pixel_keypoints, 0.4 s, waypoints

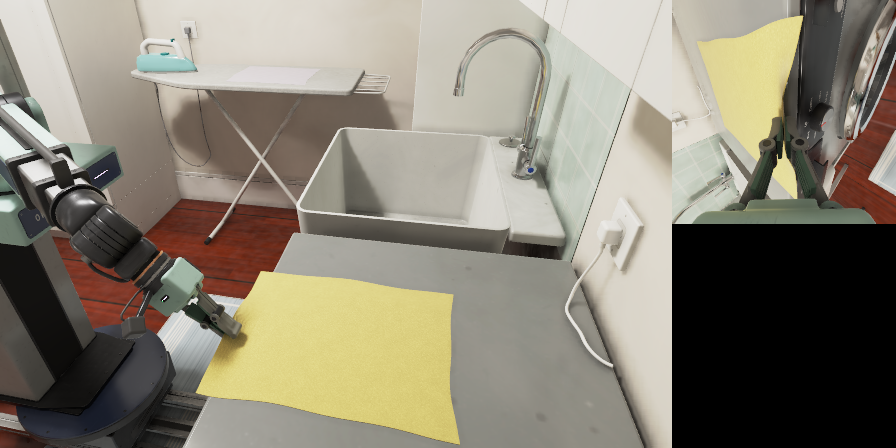R -170 168 696, 71 66 27, -68 53 50, 2. Camera 1384, -2 -84 -54

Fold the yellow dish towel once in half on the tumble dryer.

R380515391415613441405614433
